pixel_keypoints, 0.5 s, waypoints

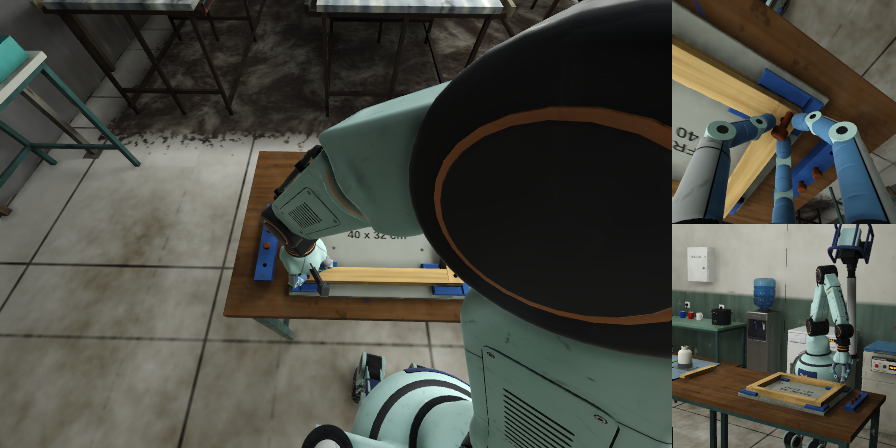R -68 110 623, 0 49 87, -100 -1 0, 22, tips 0 -19 146, 16 9 147, -16 9 146. Base. Camera 669, 0 -48 -88

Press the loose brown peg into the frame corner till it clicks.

R465537500478567500464567500t500506500i495496500m504498500 B500500500
